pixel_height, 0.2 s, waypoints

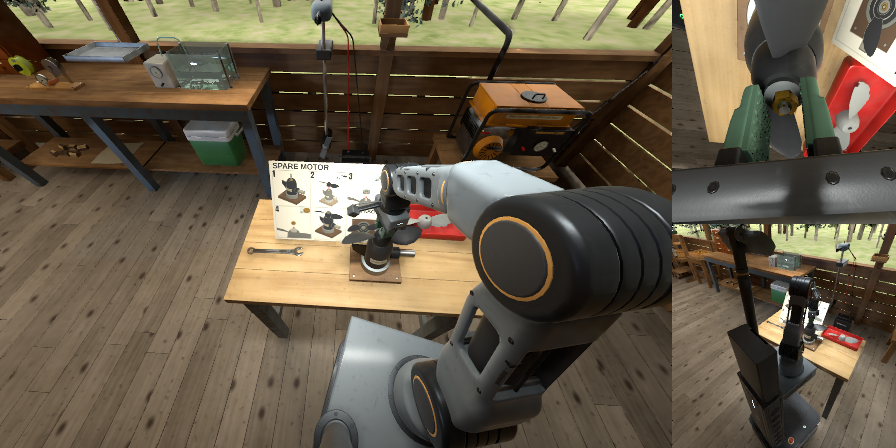R 141 524 376, 0 100 1, -30 -1 96, 27. Base. Head 17 53. Camera 752, 0 80 60, 100 0 0

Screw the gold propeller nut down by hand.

R384228229501442499500 B500500500 E499500
